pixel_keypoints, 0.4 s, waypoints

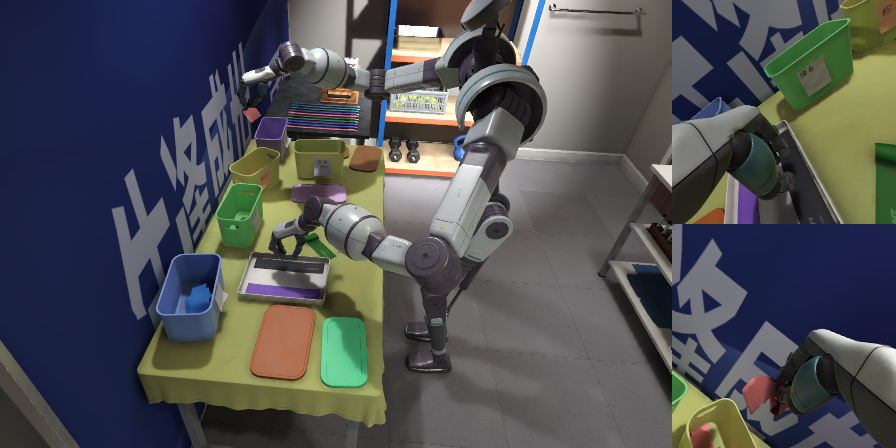R -338 -465 1724, -30 72 62, -95 -19 -23, 0, tips 22 51 151, 31 69 155, 10 69 155. L -165 101 1551, -3 78 63, 99 12 -10, 23, tips 21 -37 153, 29 -79 155, 6 -80 155. Base. Camera 1125, 2 -78 -63

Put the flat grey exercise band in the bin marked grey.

R420306527418347525413345526t507543475i497465481m497482491 L452515518457553517449552517t500500500i500500500m500500500 B500500500
